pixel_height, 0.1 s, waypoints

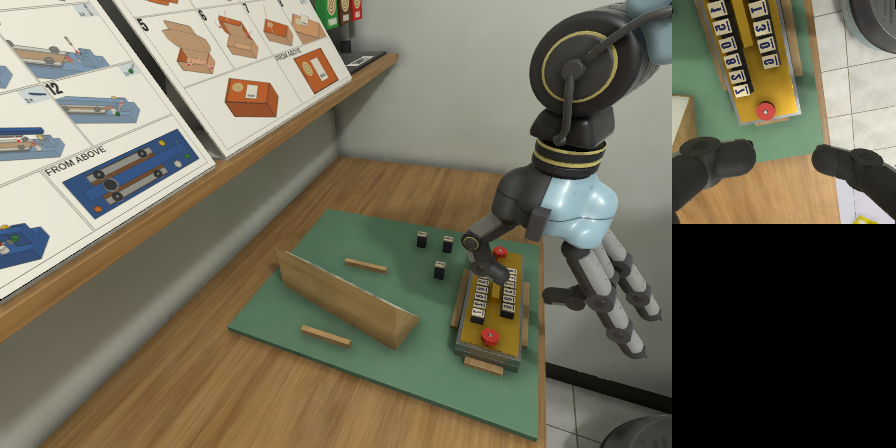R 217 352 340, -1 100 1, 78 1 -63, 40, tips 0 -33 158, 30 125 157, 0 31 160, -30 118 163. Camera 511, -4 56 83, 100 8 0

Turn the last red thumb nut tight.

R536278181500498499501t500499500i500500500m500500500r500507493
